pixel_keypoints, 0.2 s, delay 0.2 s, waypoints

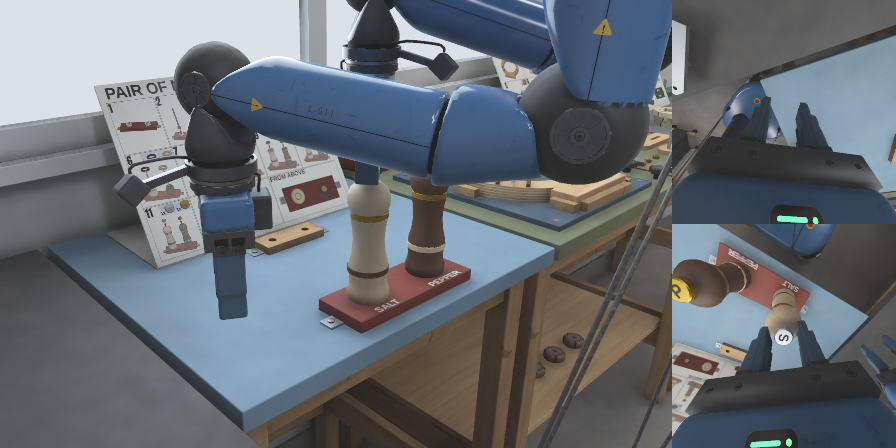R 42 -69 796, 0 93 38, -18 37 -91, 37. L -112 76 669, 0 93 38, -24 -37 90, 37. Base. Camera 422, 0 -93 -38

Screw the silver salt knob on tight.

R534273500517409492548425508 L388447501 B500500500
